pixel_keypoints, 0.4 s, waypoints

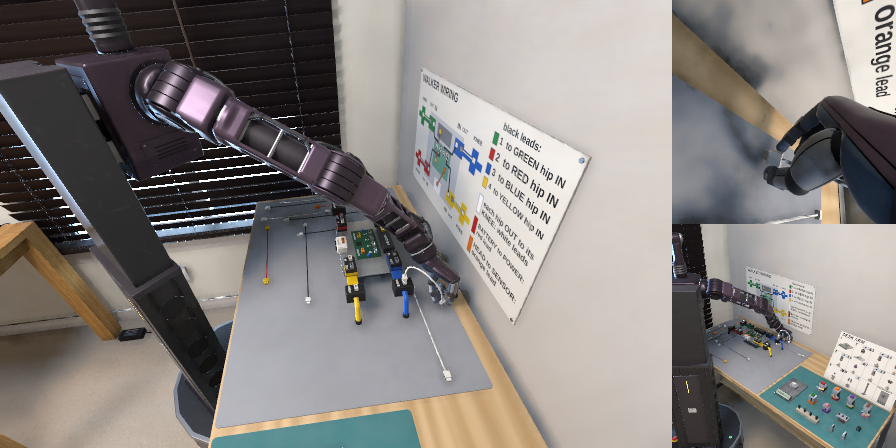R 266 190 762, -4 98 19, 94 10 -34, 9, tips 13 24 104, 13 55 105, 5 36 62, -8 34 56, -18 33 50. Base. Camera 646, -8 -80 -60

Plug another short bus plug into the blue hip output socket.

R610543500601610498609612502t500506500i501492500m500500500r500500500l501500500 B500500500
